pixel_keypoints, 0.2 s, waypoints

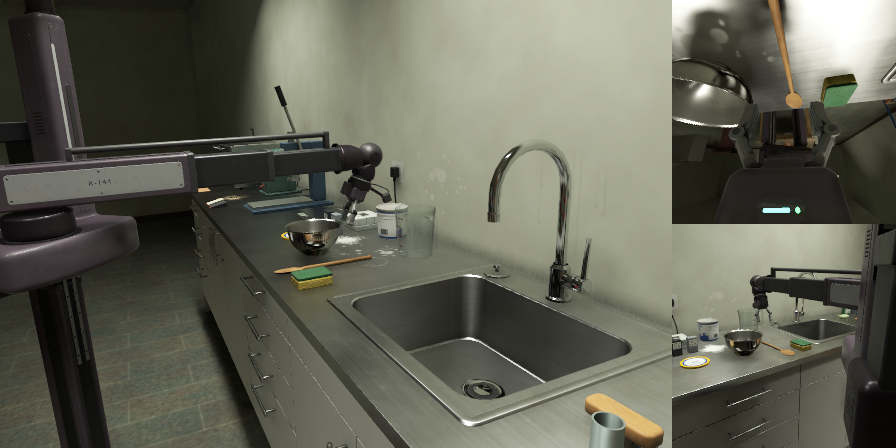R 30 -9 1359, -33 94 12, 26 21 -94, 56. Camera 1345, -5 -97 -23

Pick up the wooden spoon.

R524461509507514508514524509
